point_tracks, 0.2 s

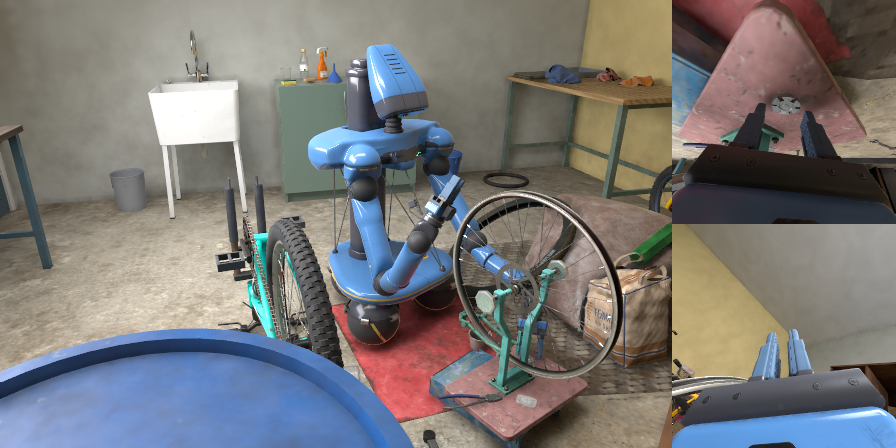R 374 -131 1557, 51 -85 -14, -59 -22 -77, 16. L 695 468 1816, -11 99 -8, 95 8 -30, 50. Base. Camera 1270, -2 -93 -38
0: (435.6, 213.5, 1.574)
1: (458.9, 182.0, 1.571)
2: (454.1, 178.6, 1.543)
10: (531.6, 319.7, 1.826)
11: (539.5, 354.9, 1.806)
12: (518.6, 351.9, 1.827)
base: (0.000, 0.000, 0.000)

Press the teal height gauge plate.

0: (435.5, 213.4, 1.575)
1: (458.9, 181.8, 1.571)
2: (454.1, 178.4, 1.543)
10: (532.4, 314.6, 1.817)
11: (540.4, 349.9, 1.797)
12: (519.4, 346.9, 1.818)
